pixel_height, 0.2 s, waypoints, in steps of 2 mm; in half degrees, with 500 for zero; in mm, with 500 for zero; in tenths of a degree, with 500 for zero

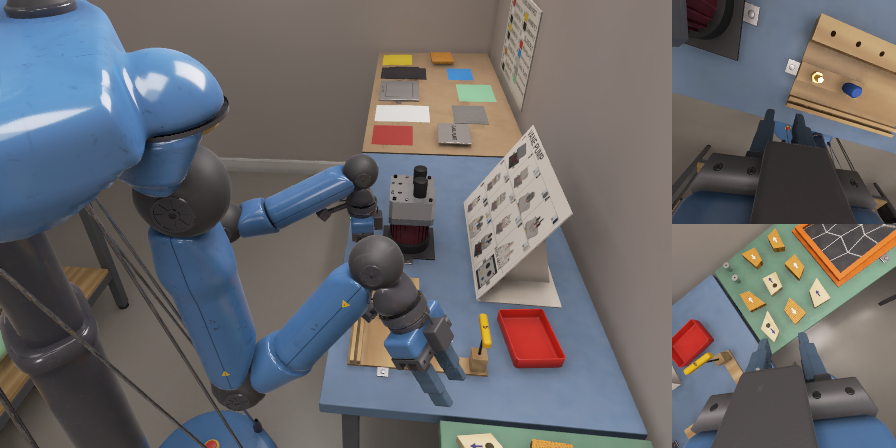R 149 617 440, 47 83 -28, -55 3 -84, 41. L 45 737 897, 3 100 1, 0 1 -100, 28. Base. Camera 1650, -2 59 81, 100 3 0

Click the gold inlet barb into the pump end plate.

R447384516500500501500 L368255456500504500500 B500500500
